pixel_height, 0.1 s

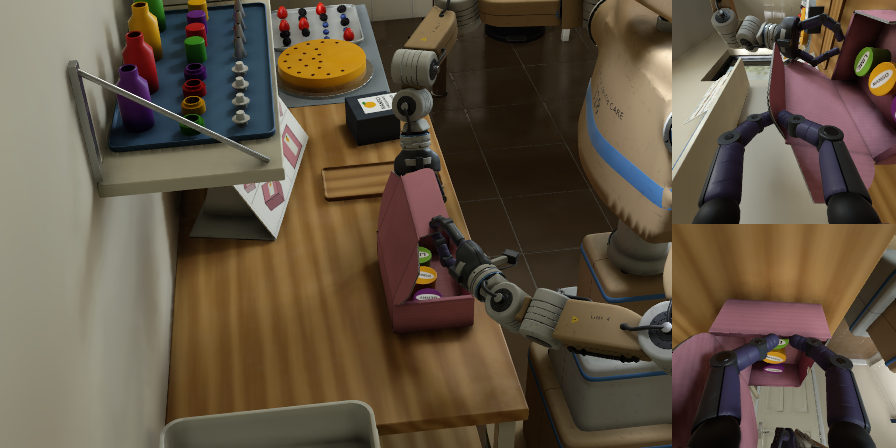R 107 1154 1586, 4 91 -40, 99 0 11, 11, tips 0 -14 143, 0 14 144. L 118 1030 1378, -44 1 90, 2 100 0, 0, tips 0 0 142, 0 -13 145. Base. Camera 1237, -3 59 81, 100 6 0

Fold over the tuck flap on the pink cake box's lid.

R420220082500500500523t500486505i500511504 L434232207500500500500t500484489i500540474 B500500500
